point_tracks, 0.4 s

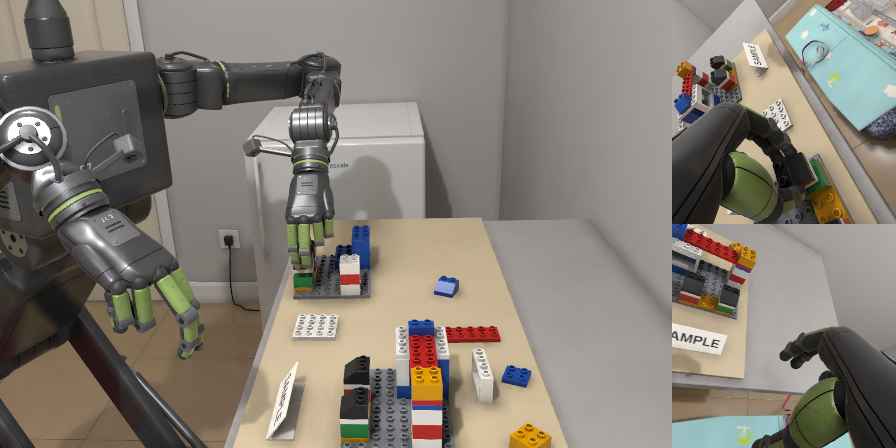R -191 113 666, 5 93 37, 87 14 -47, 84, tips 14 -3 124, 23 96 126, 6 96 126, -10 40 66, -22 39 59. L -52 55 1058, 7 93 36, 7 -37 93, 26, tips 16 -25 124, 23 -66 126, 6 -66 125, -10 -43 56, -22 -41 51. Base. Camera 1312, -5 -93 -36
0: (133.5, 224.7, 0.622)
1: (118.0, 320.4, 0.691)
2: (190.5, 341.9, 0.642)
3: (0.014, -0.003, 0.124)
4: (0.023, 0.096, 0.126)
5: (0.006, 0.096, 0.126)
6: (-0.010, 0.040, 0.066)
7: (-0.022, 0.039, 0.059)
10: (297.1, 187.3, 1.015)
11: (305.2, 250.1, 1.079)
12: (301.9, 261.5, 1.037)
13: (0.016, -0.025, 0.124)
14: (0.023, -0.066, 0.126)
15: (0.006, -0.066, 0.125)
16: (-0.010, -0.043, 0.056)
17: (-0.022, -0.041, 0.051)
base: (0.000, 0.000, 0.000)

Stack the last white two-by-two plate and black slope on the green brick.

0: (133.5, 224.6, 0.622)
1: (118.0, 320.3, 0.691)
2: (190.7, 341.9, 0.642)
3: (0.015, -0.003, 0.124)
6: (-0.010, 0.040, 0.065)
7: (-0.021, 0.039, 0.059)
10: (297.5, 191.3, 1.021)
11: (304.0, 255.6, 1.078)
12: (301.6, 263.2, 1.050)
13: (0.019, -0.052, 0.116)
14: (0.022, -0.052, 0.121)
15: (0.006, -0.053, 0.120)
16: (-0.010, -0.044, 0.055)
17: (-0.021, -0.041, 0.051)
